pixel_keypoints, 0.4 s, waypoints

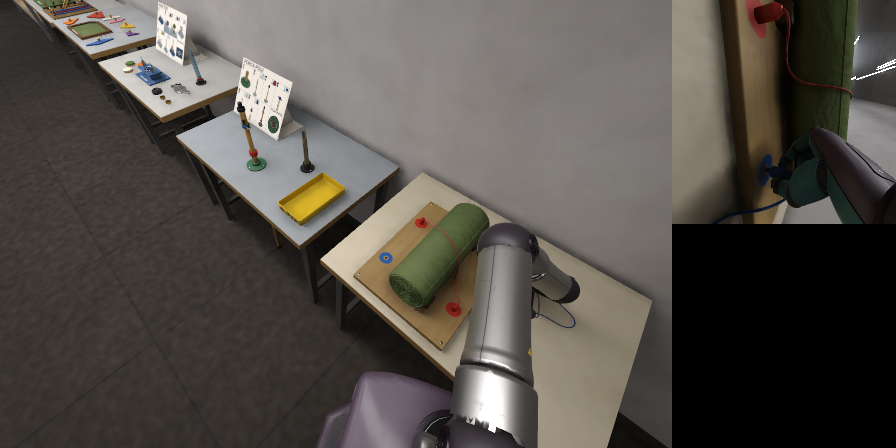R 525 132 969, 23 -9 97, -94 -28 19, 5, tips 16 32 124, 16 60 125, 6 44 64, -10 43 57, -21 42 52. Base. Camera 895, 0 -62 -79

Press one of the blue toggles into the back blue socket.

R664571502654558503649557501t502510497i502490497m500500500r500500499l500499500 B500500500
